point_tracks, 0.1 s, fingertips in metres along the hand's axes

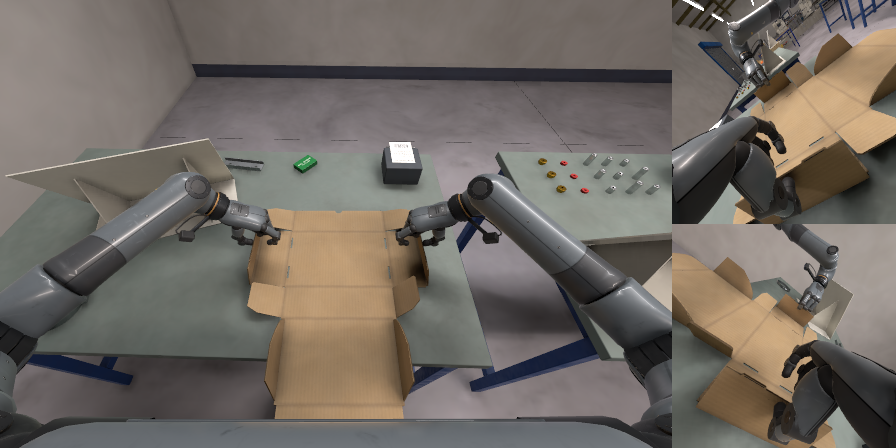R 205 50 702, -9 60 80, -99 -14 -1, 21, tips 18 21 109, 26 72 109, 6 44 75, -13 40 67. L -195 47 703, 9 60 80, -99 12 2, 20, tips 19 -21 109, 26 -72 109, 6 -44 75, -13 -40 67. Base. Head 0 52. Camera 658, 0 -61 -79
0: (430.9, 213.3, 0.607)
1: (421.4, 243.2, 0.702)
2: (406.0, 241.0, 0.702)
3 thumb: (0.018, 0.021, 0.109)
4 index: (0.026, 0.072, 0.109)
5 middle: (0.006, 0.044, 0.075)
6 ring: (-0.013, 0.040, 0.067)
10: (244.2, 212.3, 0.607)
11: (252.9, 242.1, 0.703)
12: (268.1, 240.2, 0.703)
13 thumb: (0.019, -0.021, 0.109)
14 index: (0.026, -0.072, 0.109)
15 middle: (0.006, -0.044, 0.075)
16 ring: (-0.013, -0.040, 0.067)
base: (0.000, 0.000, 0.000)
head: (-0.001, 0.908)

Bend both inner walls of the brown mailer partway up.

0: (448.9, 206.5, 0.586)
1: (436.8, 238.2, 0.682)
2: (420.1, 235.8, 0.681)
3 thumb: (0.018, 0.019, 0.109)
6 ring: (-0.013, 0.041, 0.067)
10: (226.4, 205.6, 0.587)
11: (237.7, 237.2, 0.683)
12: (254.0, 235.1, 0.683)
13 thumb: (0.019, -0.020, 0.109)
14 index: (0.026, -0.073, 0.109)
16 ring: (-0.013, -0.041, 0.067)
